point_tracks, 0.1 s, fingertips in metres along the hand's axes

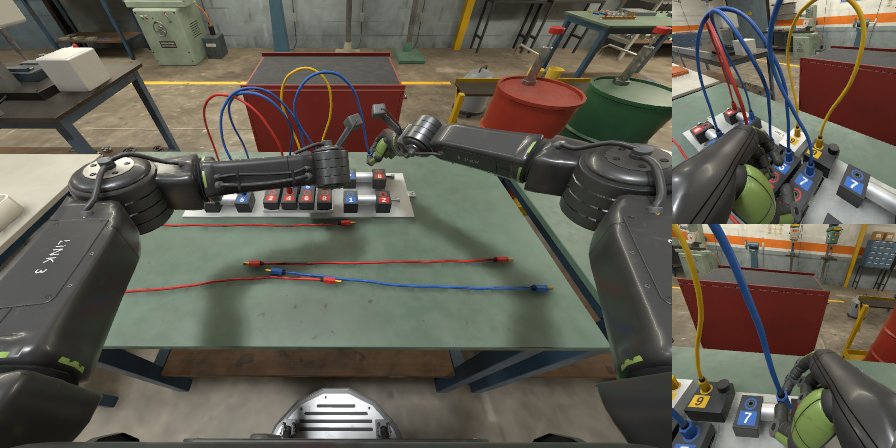R 95 -186 710, -50 40 76, 26 -77 58, 3, tips 19 33 107, 19 58 108, 7 45 62, -10 44 55, -22 42 50. L -35 -126 645, 27 17 95, 82 48 -32, 13, tips 17 -27 106, 17 -67 108, 6 -43 74, -10 -40 66, -22 -39 60. Base. Head 0 49. Camera 525, 0 -66 -75
0: (397.2, 128.6, 0.618)
1: (367.3, 160.3, 0.704)
2: (368.8, 155.3, 0.717)
3 thumb: (0.019, 0.033, 0.107)
4 index: (0.019, 0.058, 0.108)
5 middle: (0.007, 0.045, 0.062)
6 ring: (-0.010, 0.044, 0.055)
7 little: (-0.022, 0.042, 0.050)
10: (303.2, 154.7, 0.531)
11: (326.4, 177.1, 0.639)
12: (316.3, 171.9, 0.650)
13 thumb: (0.017, -0.027, 0.106)
14 index: (0.017, -0.067, 0.108)
15 middle: (0.006, -0.043, 0.074)
16 ring: (-0.010, -0.040, 0.066)
17 little: (-0.022, -0.039, 0.060)
base: (0.000, 0.000, 0.000)
head: (0.001, 0.851)

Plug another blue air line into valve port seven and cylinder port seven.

0: (385.3, 131.2, 0.642)
1: (357.8, 161.1, 0.728)
2: (359.2, 156.9, 0.740)
3 thumb: (0.020, 0.045, 0.101)
4 index: (0.020, 0.047, 0.101)
5 middle: (0.007, 0.045, 0.063)
6 ring: (-0.010, 0.043, 0.055)
7 little: (-0.021, 0.042, 0.051)
10: (296.8, 155.3, 0.508)
11: (322.0, 178.6, 0.617)
12: (311.7, 173.3, 0.627)
13 thumb: (0.017, -0.027, 0.107)
15 middle: (0.006, -0.043, 0.075)
